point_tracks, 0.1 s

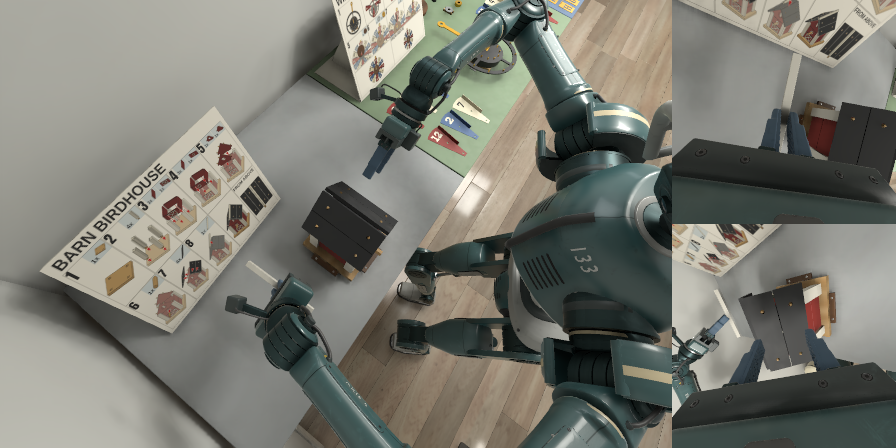R 84 -120 712, -45 75 49, 41 -32 86, 58. L -114 133 654, -24 -16 96, 57 -82 1, 11. Base. Camera 819, 10 -37 -92
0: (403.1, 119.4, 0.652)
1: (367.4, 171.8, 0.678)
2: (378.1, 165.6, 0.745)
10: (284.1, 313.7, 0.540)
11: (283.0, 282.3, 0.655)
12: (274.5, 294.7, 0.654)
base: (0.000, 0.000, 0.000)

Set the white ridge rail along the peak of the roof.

0: (403.1, 119.4, 0.652)
1: (367.4, 171.8, 0.678)
2: (378.2, 165.6, 0.745)
10: (300.1, 298.2, 0.531)
11: (298.1, 266.5, 0.645)
12: (292.7, 274.6, 0.647)
